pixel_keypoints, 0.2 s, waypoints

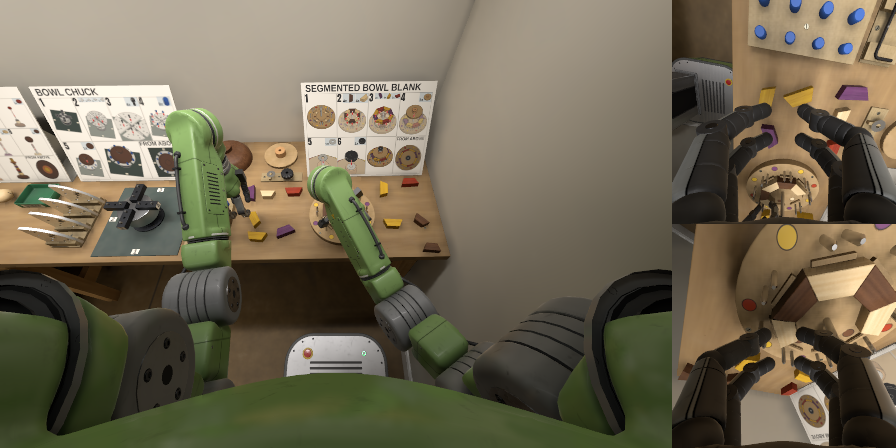R 61 -24 758, 30 23 93, -61 -70 37, 25, tips 18 -20 147, 18 20 146, -18 19 147, -18 -18 146. L -265 -50 687, 0 49 87, -16 -86 49, 26, tips 18 21 146, 18 -21 146, -18 -20 146, -18 21 147. Base. Head 0 60. Camera 708, 0 -49 -87

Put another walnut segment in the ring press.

R510469468525496470514477475t500500500i500501500m500503500r500500500 L387430500t500500500i500499500m500500500r500501500 B500500500
